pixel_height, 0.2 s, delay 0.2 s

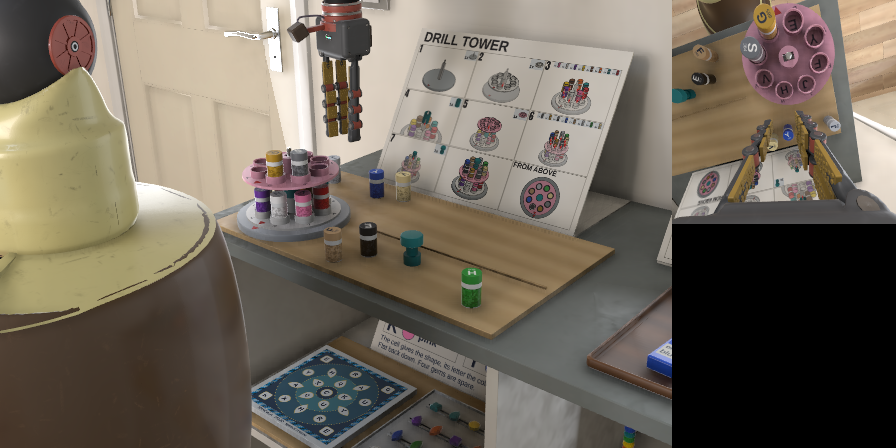R -2 396 1329, -1 100 -1, -52 1 85, 36. Base. Camera 550, -2 40 92, 100 5 0

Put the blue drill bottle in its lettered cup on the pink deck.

R373151093501501499500 B500500500
